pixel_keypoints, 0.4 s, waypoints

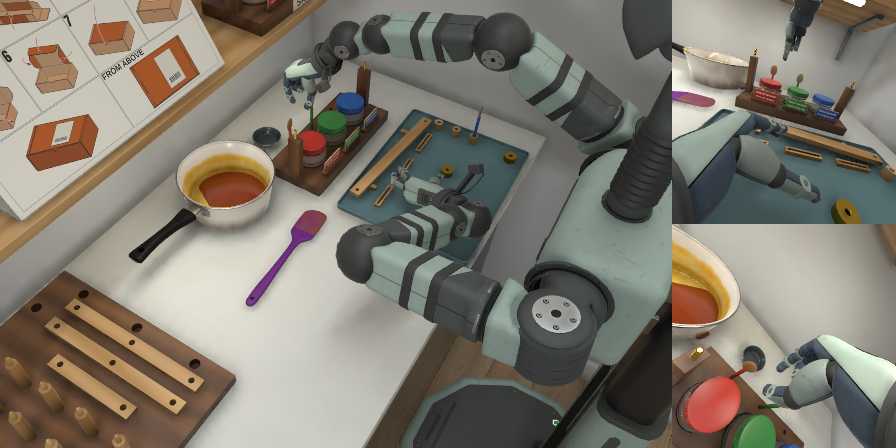R -76 -258 1306, -4 65 76, -87 -40 29, 12, tips 13 22 104, 13 56 105, 6 36 62, -8 34 55. L 177 -106 1318, 9 -43 90, 99 12 -5, 79, tips 12 7 104, 19 -82 106, 6 -86 105, -8 -34 55. Base. Camera 971, 3 -65 -76

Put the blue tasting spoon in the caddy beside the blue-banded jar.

R541185496542264498524257495t500500500i500500500m500500500r500500500 L583457500607429500558420500t500500500i500496498m500500500r500500499 B500500500
